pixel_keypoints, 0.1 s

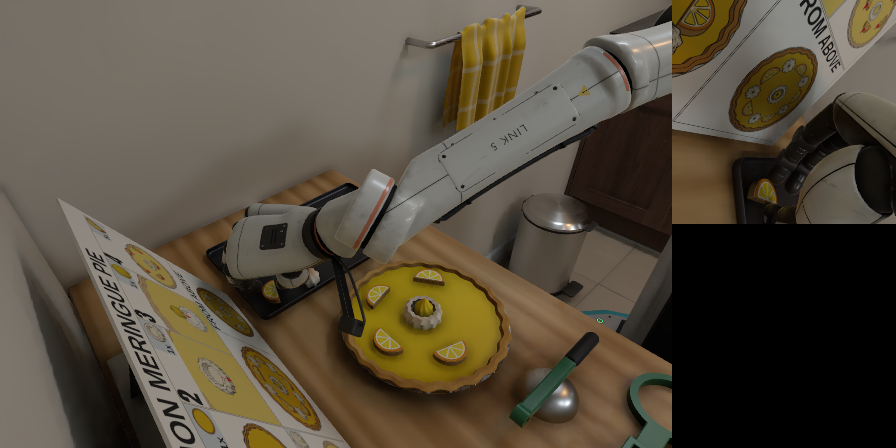R -108 93 691, -8 38 92, -99 -12 -4, 21, tips 19 45 176, 30 87 178, 6 87 178, -18 88 173, -39 92 155. Camera 1370, -6 -80 -60

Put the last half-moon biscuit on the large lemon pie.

R428554505444588504422584504t502505499i500498499m500499499r500494500l500494500
